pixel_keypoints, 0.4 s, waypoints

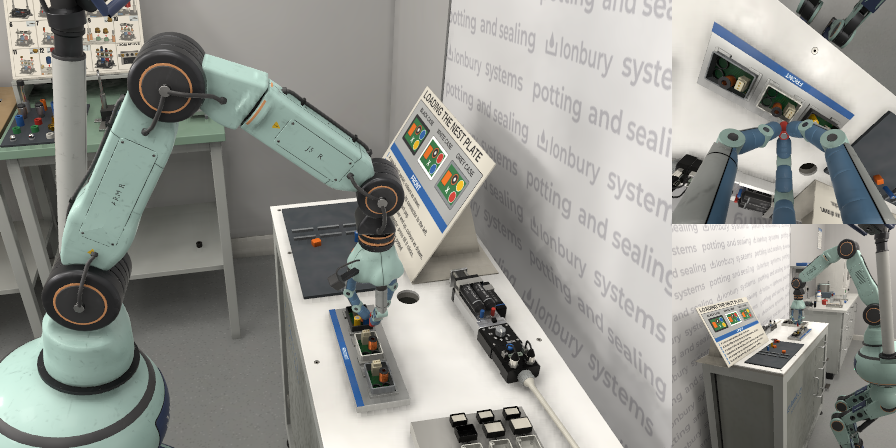R 65 156 1168, 0 84 54, -23 -53 82, 8, tips 0 -12 146, 11 6 147, -10 6 147. Base. Camera 845, 0 -85 -53

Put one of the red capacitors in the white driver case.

R542582487541671489538659484t500504498i494497496m506497496 B500500500
